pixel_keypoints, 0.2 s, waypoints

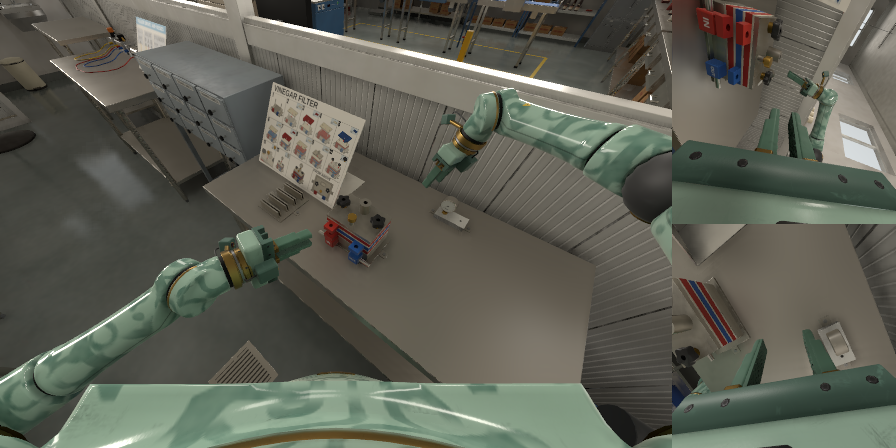R 277 -125 635, -24 51 83, 82 -35 45, 48. L -64 31 458, 81 -33 49, 9 -75 -66, 13. Base. Head 0 52. Camera 593, 0 -61 -79

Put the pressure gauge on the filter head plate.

R642397540604448538615433539 L409558500 B500500500
